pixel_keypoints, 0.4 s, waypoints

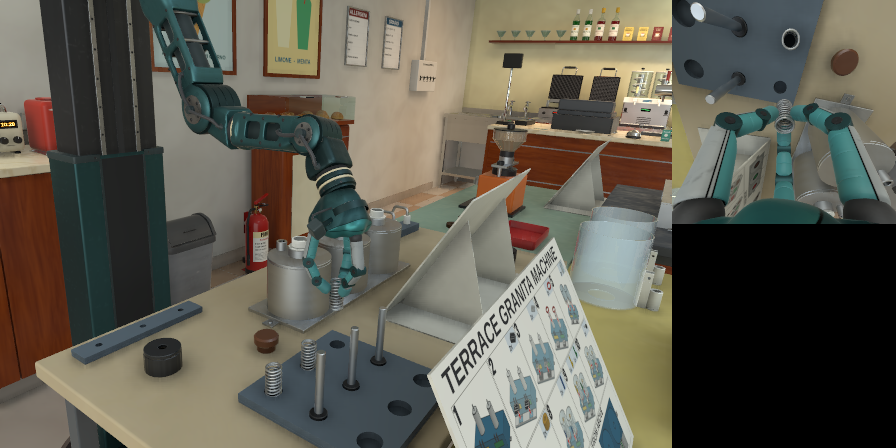R 2 99 787, -4 96 29, -61 -26 75, 18, tips 0 -16 152, 15 9 152, -16 9 152. Base. Camera 1246, 5 -95 -29

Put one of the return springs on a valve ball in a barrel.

R476386595477488600469484583t500512494i483490491m516491491 B500500500
